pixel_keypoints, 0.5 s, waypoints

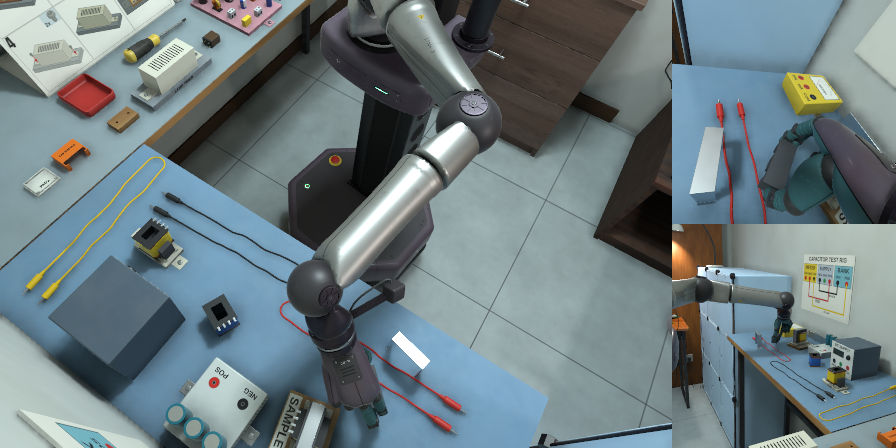R 54 264 763, 18 42 89, 28 85 -45, 60, tips 16 14 125, 23 90 128, 6 88 125, -9 40 59, -21 40 54. Camera 839, 6 -48 -87

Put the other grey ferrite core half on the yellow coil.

R482655456501660452496722456t499520497i500499500m500482497r499502497l500501498
